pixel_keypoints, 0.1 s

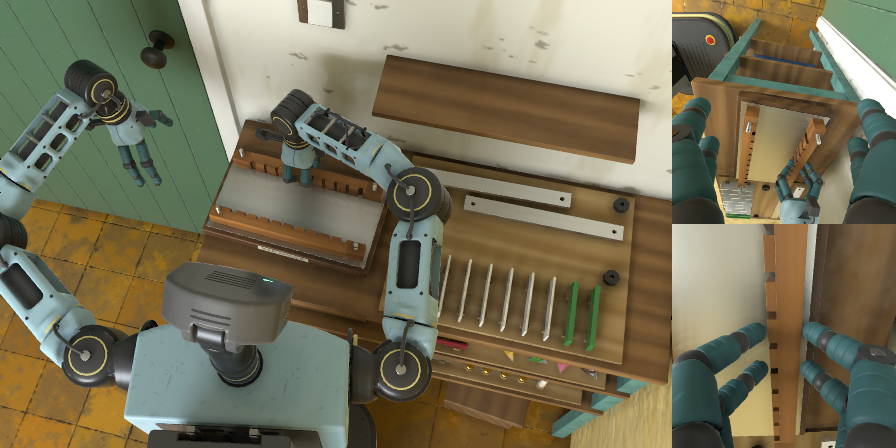R -66 -113 1542, 4 41 91, 28 -88 38, 28, tips 19 -21 130, 19 23 131, -19 22 131, -19 -22 131. L -357 -144 1434, 27 43 86, 7 -90 43, 112, tips 19 66 131, 19 -66 131, -19 -66 131, -19 66 131. Base. Camera 1409, -3 -43 -90

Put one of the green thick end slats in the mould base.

R465368483467425485472400484t500502501i500495500m500496500r500504500 L287339500324347500312433500
